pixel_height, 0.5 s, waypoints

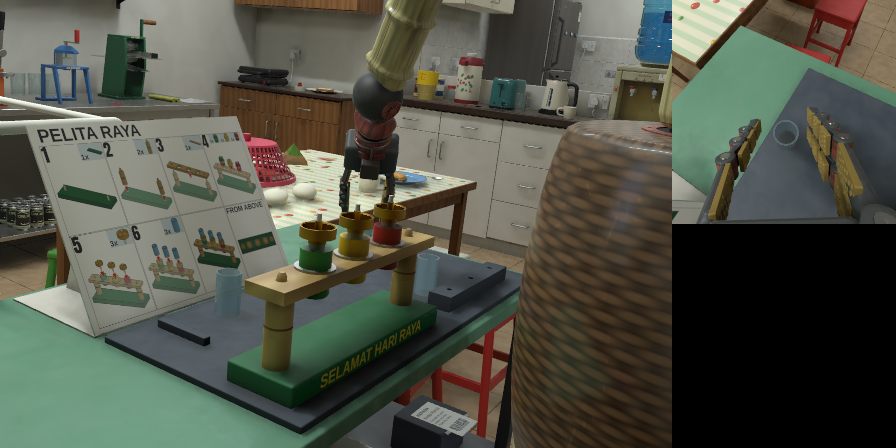R 82 296 1305, 3 80 60, 100 0 -5, 60. Camera 410, 2 25 97, 100 -9 0

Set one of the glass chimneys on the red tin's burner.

R362234058501501500500
